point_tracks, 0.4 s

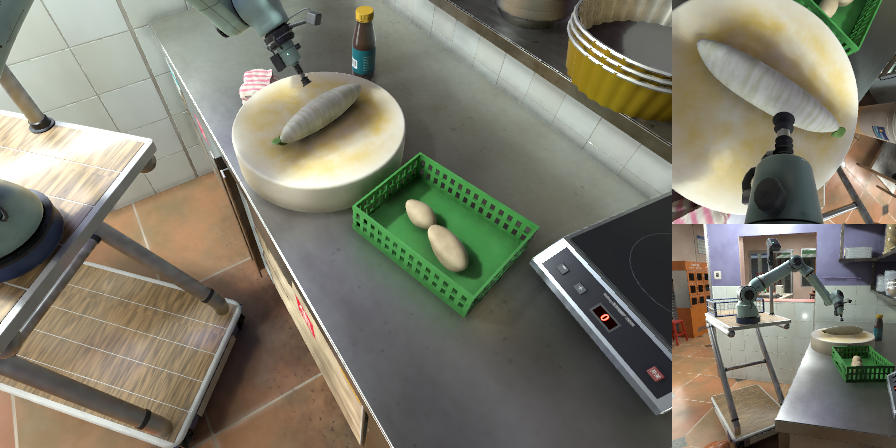R -66 -321 948, 51 78 36, -8 46 -88, 40. Camera 1553, -4 -59 -81
0: (277.1, 33.5, 0.905)
1: (308.1, 81.0, 0.975)
2: (304.5, 85.3, 0.922)

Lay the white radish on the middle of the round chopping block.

0: (273.0, 8.8, 0.861)
1: (305.9, 60.4, 0.931)
2: (301.9, 63.7, 0.878)
